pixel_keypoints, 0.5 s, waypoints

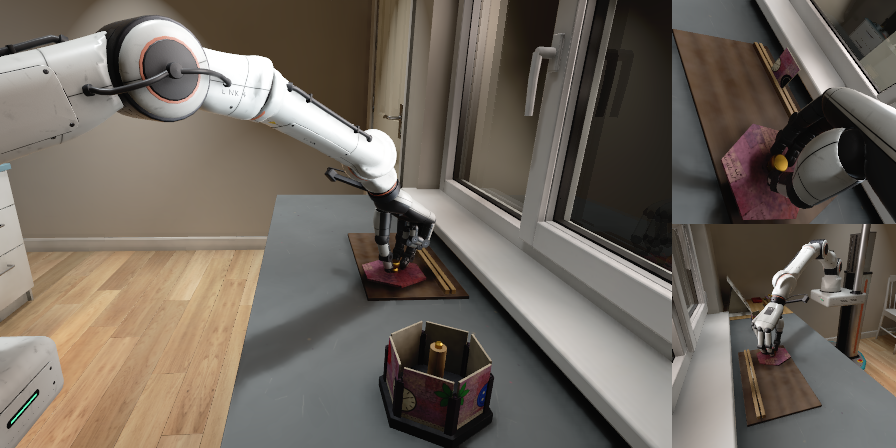R 135 86 939, -2 95 31, 71 -21 67, 16, tips 21 47 176, 34 86 178, 8 82 177, -14 58 81, -31 59 73. Base. Camera 1145, 2 -95 -32

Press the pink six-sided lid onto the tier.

R566416442558498449565496440t504530489i497482494m500490496r499503498l501500500
